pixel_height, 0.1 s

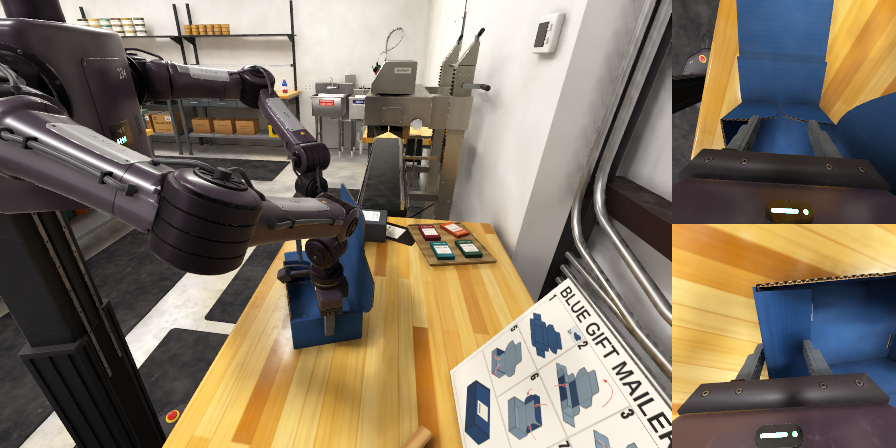R -23 540 563, -2 100 10, -21 -10 97, 53. L -63 506 778, 0 100 0, 98 0 17, 69. Base. Camera 596, 0 46 89, 100 0 0

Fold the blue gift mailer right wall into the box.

R328322049495500489499 L313256085500500501501 B500500500
